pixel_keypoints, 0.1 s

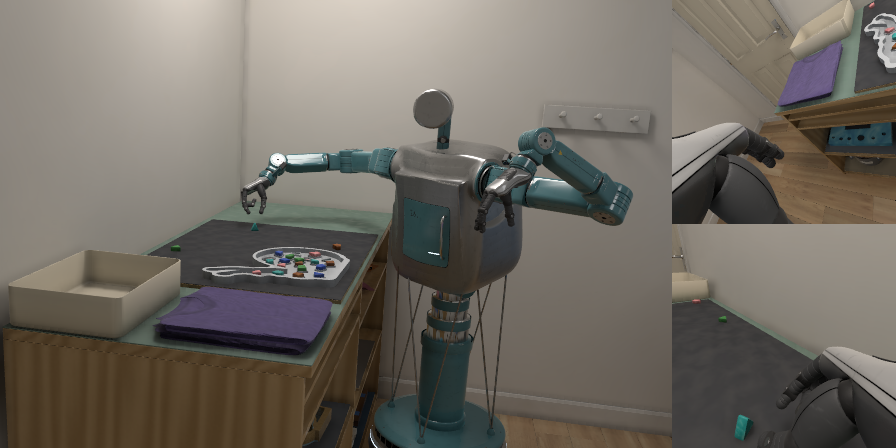R -288 -47 2474, 13 91 -39, -96 2 -29, 16, tips 15 25 124, 16 69 126, 6 43 74. L 383 0 1674, -5 98 21, 78 -9 61, 96, tips 15 12 123, 21 -106 124, 4 -106 125. Base. Camera 1406, 5 -98 -21

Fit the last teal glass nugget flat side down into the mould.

R417430483423479495413480495t500500500i500500500m500500500 L662425500 B500500500
